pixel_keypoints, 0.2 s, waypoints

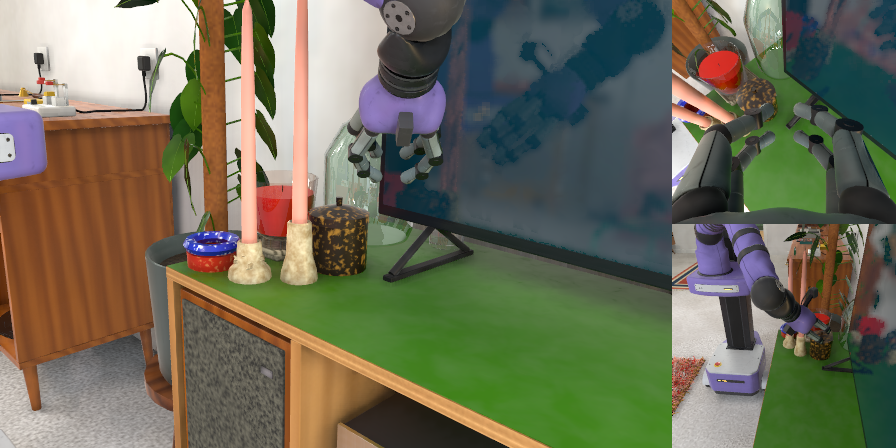R 69 -77 736, -2 49 87, 100 3 1, 21, tips 18 -18 147, 18 19 147, -18 19 147, -18 -19 146. Camera 290, 3 -96 -26

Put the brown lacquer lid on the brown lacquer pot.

R570291466541392471575394470t500500500i500500500m500501500r500500500
